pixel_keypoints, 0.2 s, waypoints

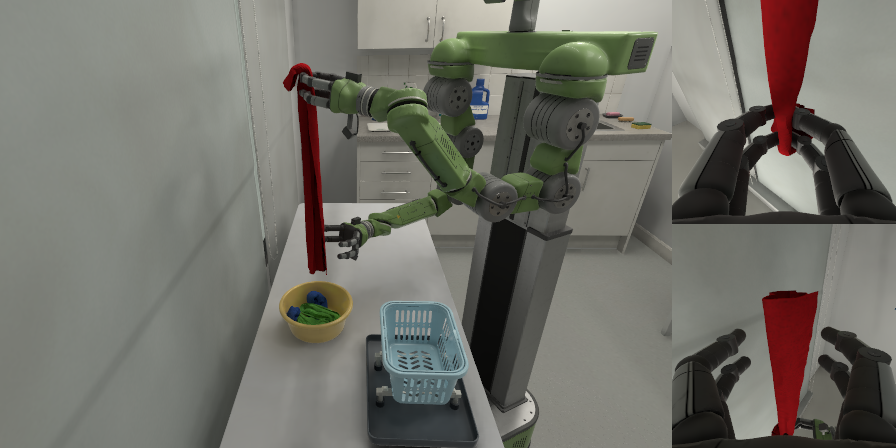R -21 58 1127, -66 22 -72, 75 29 -60, 84, tips 19 -50 147, 18 50 147, -18 50 147, -18 -50 147. L -64 -313 883, -81 -37 45, -58 38 -72, 0, tips 18 5 148, 18 -10 147, -18 -9 146, -18 7 148. Base. Camera 821, -2 -89 -45

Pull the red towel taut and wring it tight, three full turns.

R513520485472527486501546480t500500500i500500500m500500500r500500500 L515309500t500460468i500553454m500549458r500448450 B500500500
